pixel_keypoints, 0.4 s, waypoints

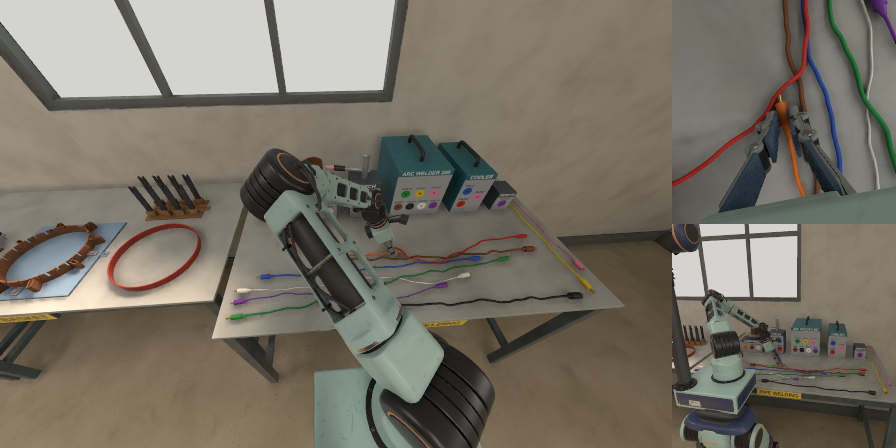R 211 97 847, 42 59 69, 12 71 -69, 15. Base. Head -4 46. Camera 1482, 0 -70 -72

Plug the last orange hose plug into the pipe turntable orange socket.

R546510502554533495555539507 B500500499 E501500
